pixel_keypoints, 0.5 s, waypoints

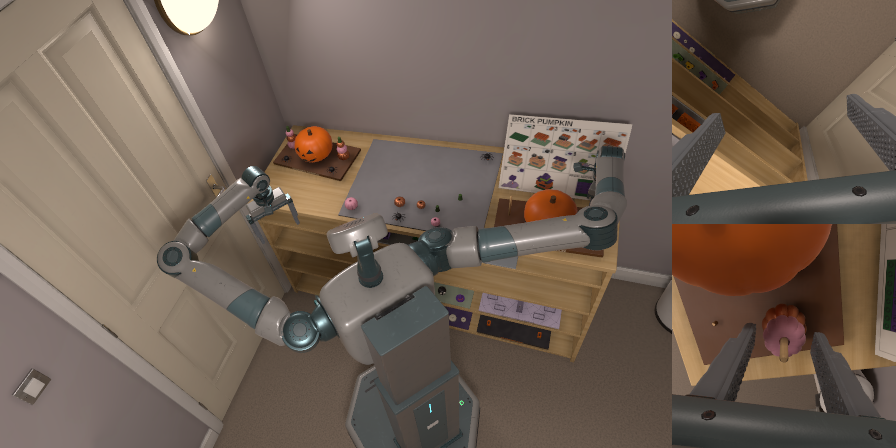R 919 -50 1737, 20 62 76, 58 -70 41, 58. L -200 21 1723, 20 62 76, -86 49 -17, 128. Base. Camera 1581, -20 -61 -76

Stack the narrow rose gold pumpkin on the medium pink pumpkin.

R741414476729461477738439478 L433475500425523500461492500 B500500500
